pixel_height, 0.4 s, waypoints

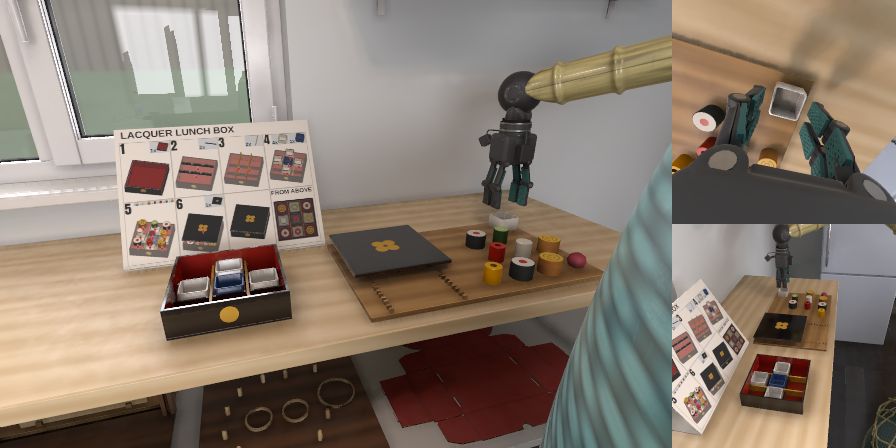R 387 270 838, 0 100 -1, 97 1 25, 58. Base. Camera 356, -1 36 93, 100 3 0

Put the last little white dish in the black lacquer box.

R505199079500500500500 B500500500
